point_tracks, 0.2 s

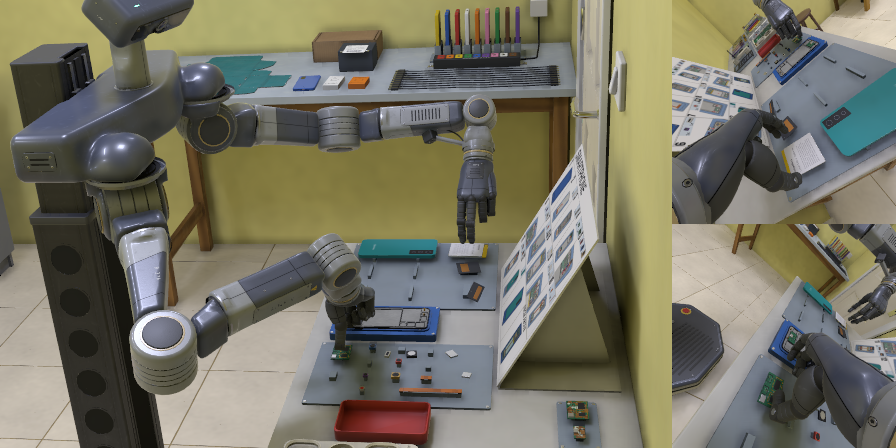R 14 198 1730, 8 91 42, 15 -42 89, 32, tips 15 14 108, 15 80 109, 6 43 74, -10 41 66, -21 39 60. L 270 10 2025, 7 92 38, 22 -38 90, 65, tips 15 -7 124, 24 -87 126, 6 -87 125, -10 -41 66, -22 -39 60. Base. Camera 895, -8 -91 -40
0: (337.7, 276.0, 1.681)
1: (340.8, 345.3, 1.707)
2: (345.1, 329.5, 1.754)
3: (0.015, 0.014, 0.108)
4: (0.015, 0.080, 0.109)
5: (0.006, 0.043, 0.074)
6: (-0.010, 0.041, 0.066)
7: (-0.021, 0.039, 0.060)
10: (467.1, 172.1, 1.980)
11: (470.4, 219.9, 2.063)
12: (466.2, 236.3, 1.986)
13: (0.015, -0.007, 0.124)
14: (0.024, -0.087, 0.126)
15: (0.006, -0.087, 0.125)
16: (-0.010, -0.041, 0.066)
17: (-0.022, -0.039, 0.060)
base: (0.000, 0.000, 0.000)

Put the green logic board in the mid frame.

0: (336.0, 283.9, 1.664)
1: (339.0, 353.9, 1.690)
2: (343.4, 337.8, 1.737)
7: (-0.022, 0.039, 0.059)
10: (467.2, 171.9, 1.980)
11: (470.5, 219.7, 2.063)
12: (466.3, 236.2, 1.986)
13: (0.015, -0.006, 0.124)
15: (0.006, -0.088, 0.125)
17: (-0.021, -0.039, 0.060)
